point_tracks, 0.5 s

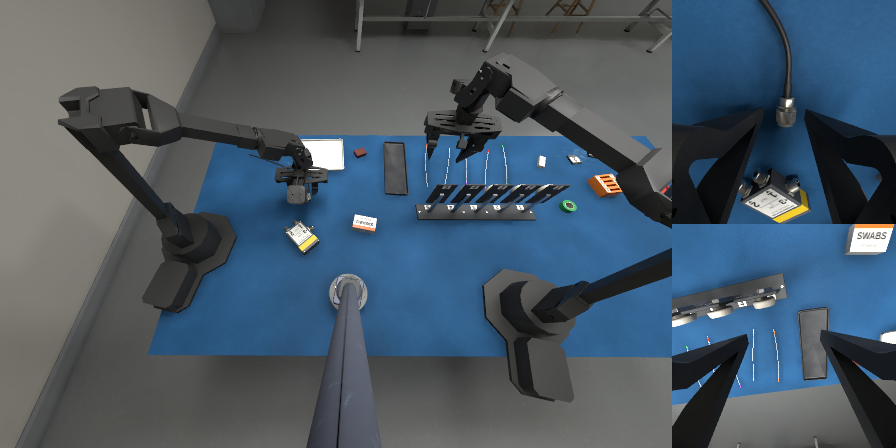R 272 -171 564, 2 44 90, -99 -12 8, 66. L -97 -99 732, 2 45 89, 100 2 -3, 38. Camera 647, 0 -44 -90
0: (467.6, 113.1, 0.456)
1: (460.9, 156.8, 0.560)
2: (425.8, 153.4, 0.567)
10: (299.3, 167.9, 0.625)
11: (314.2, 192.7, 0.731)
12: (296.5, 192.5, 0.733)

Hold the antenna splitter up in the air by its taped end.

0: (467.5, 113.1, 0.456)
1: (460.8, 156.8, 0.560)
2: (425.7, 153.4, 0.567)
10: (300.5, 172.8, 0.641)
11: (315.1, 196.6, 0.746)
12: (297.8, 196.6, 0.748)
